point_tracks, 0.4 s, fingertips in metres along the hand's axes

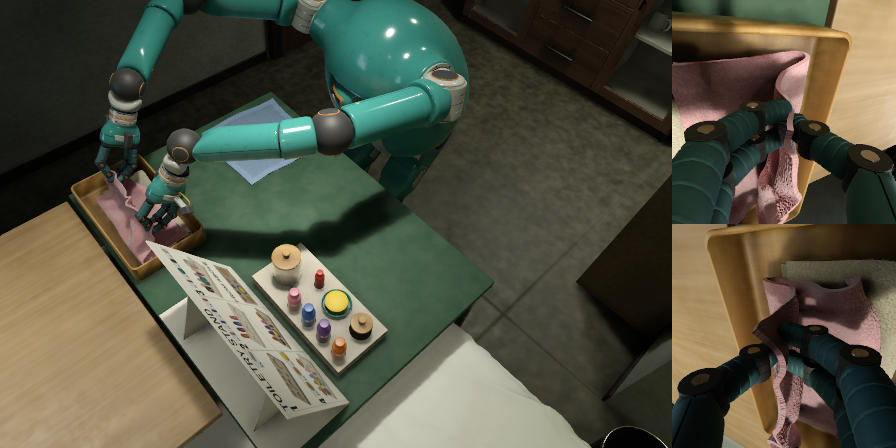R -543 -116 1238, -32 84 44, 66 -14 74, 0, tips 0 -7 146, 12 3 147, -12 4 147. L -423 2 1159, -49 68 54, -58 21 -79, 0, tips 0 8 145, 12 -3 146, -12 -3 147. Base. Camera 1057, 5 -58 -81
0: (119.9, 130.5, 1.184)
1: (109.3, 175.7, 1.230)
2: (117.4, 175.2, 1.245)
3 thumb: (0.000, -0.007, 0.146)
4 index: (0.012, 0.003, 0.147)
5 middle: (-0.012, 0.004, 0.147)
10: (166.8, 185.9, 1.094)
11: (146.8, 224.6, 1.152)
12: (154.4, 222.8, 1.167)
13 thumb: (0.000, 0.008, 0.145)
14 index: (0.012, -0.003, 0.146)
15 middle: (-0.012, -0.003, 0.147)
base: (0.000, 0.000, 0.000)

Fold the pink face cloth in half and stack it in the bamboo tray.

0: (123.9, 132.6, 1.198)
1: (116.5, 177.2, 1.249)
2: (124.5, 176.2, 1.264)
3 thumb: (0.000, 0.016, 0.134)
4 index: (0.012, -0.015, 0.138)
5 middle: (-0.012, -0.015, 0.138)
10: (171.0, 187.4, 1.108)
11: (153.8, 225.1, 1.171)
12: (161.3, 222.9, 1.186)
13 thumb: (0.000, -0.014, 0.133)
14 index: (0.012, 0.013, 0.138)
15 middle: (-0.012, 0.015, 0.137)
